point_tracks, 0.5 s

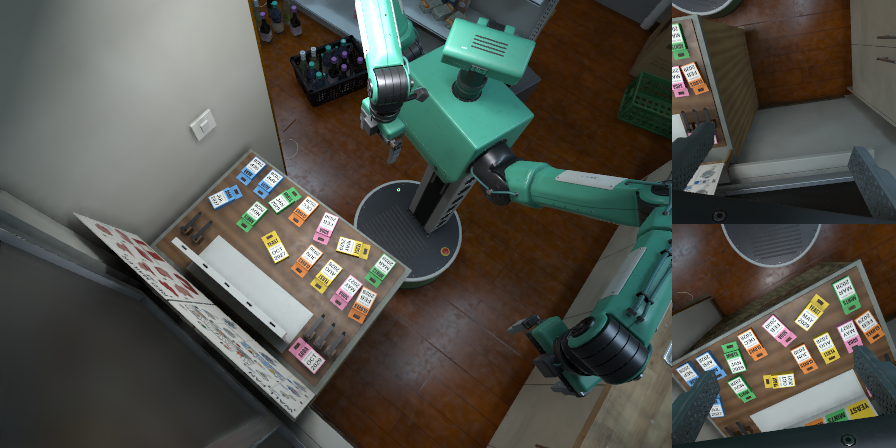R 107 -209 1037, -1 36 93, 53 79 -30, 110. L 372 247 758, -1 36 93, 53 79 -30, 110. Base. Camera 1441, 1 -36 -93
0: (382.9, 111.3, 0.925)
1: (363.0, 122.1, 1.056)
2: (391.9, 159.6, 1.017)
10: (571.0, 351.8, 0.647)
11: (559.9, 388.1, 0.739)
12: (512.2, 325.8, 0.778)
base: (0.000, 0.000, 0.000)

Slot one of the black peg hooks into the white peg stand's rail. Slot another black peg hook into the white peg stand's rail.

0: (382.5, 110.8, 0.925)
1: (362.7, 121.8, 1.057)
2: (391.6, 159.2, 1.018)
10: (570.4, 350.9, 0.646)
11: (559.5, 387.4, 0.739)
12: (511.7, 325.1, 0.778)
base: (0.005, 0.032, -0.005)
